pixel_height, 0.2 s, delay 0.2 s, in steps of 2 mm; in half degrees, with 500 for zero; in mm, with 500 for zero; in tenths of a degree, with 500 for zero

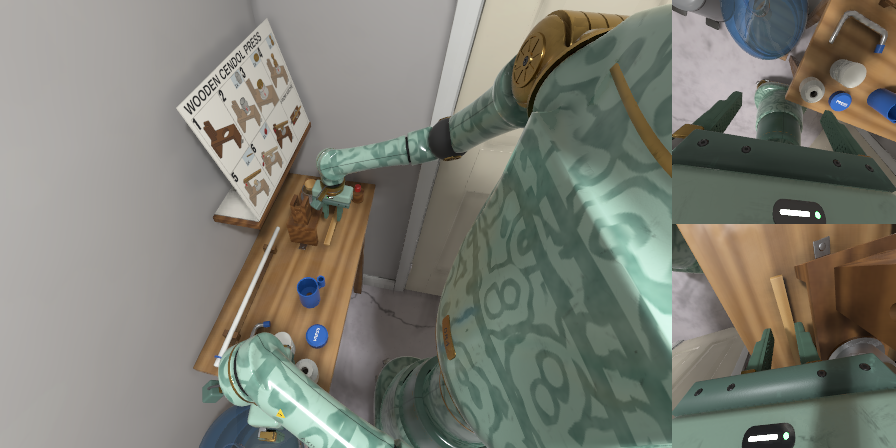R -44 735 623, -5 100 1, -96 -5 28, 30. L -127 641 105, 0 100 0, 7 0 100, 110. Base. Camera 1620, -4 78 62, 100 5 0

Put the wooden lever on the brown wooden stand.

R331216440501496500500 L283396489 B500500500
